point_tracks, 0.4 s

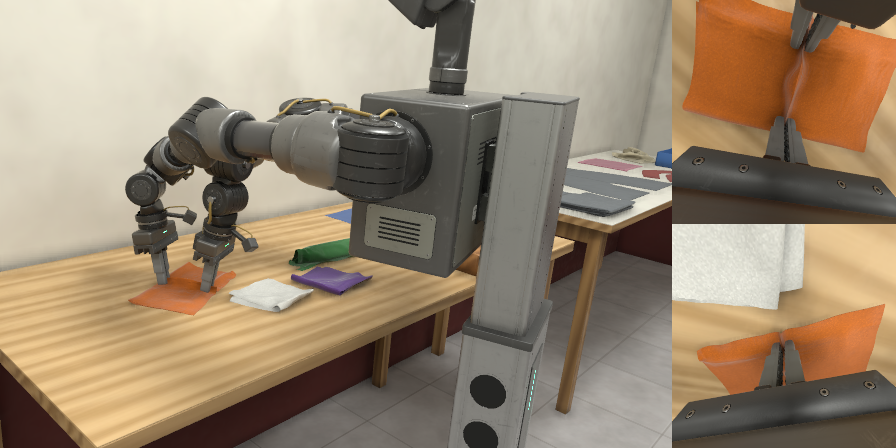R -284 135 1359, -25 92 31, -23 26 -94, 6. L -387 121 1381, 11 96 24, -23 26 -94, 3. Base. Camera 1346, 7 -96 -28
0: (216.7, 234.6, 1.322)
1: (208.8, 282.1, 1.371)
2: (203.8, 286.1, 1.347)
10: (152.7, 225.4, 1.352)
11: (159.9, 278.8, 1.370)
12: (164.9, 275.3, 1.391)
base: (0.000, 0.000, 0.000)

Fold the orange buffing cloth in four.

0: (216.4, 234.6, 1.322)
1: (208.1, 282.5, 1.369)
2: (204.1, 285.7, 1.350)
10: (152.3, 225.0, 1.352)
11: (159.9, 278.2, 1.371)
12: (164.5, 275.1, 1.390)
